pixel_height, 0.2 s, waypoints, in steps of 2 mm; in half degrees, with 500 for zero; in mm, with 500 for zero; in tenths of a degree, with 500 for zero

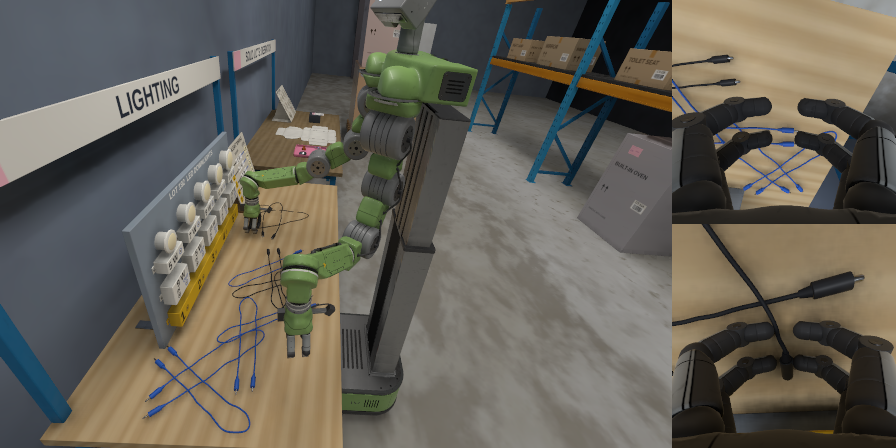R -307 859 1234, -1 100 0, -3 0 -100, 16, tips 19 -16 131, 18 16 131, -18 16 131, -18 -15 131. L -33 718 525, 0 100 1, 18 1 -98, 22, tips 18 19 130, 18 -19 131, -18 -19 131, -18 19 131. Base. Camera 1636, 5 54 84, 100 -10 0

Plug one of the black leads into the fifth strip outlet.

R253230387500500500493t500503500i500495500m500495500r500505500 L295343459500500500501t500500500i500499500m500499500r500501500
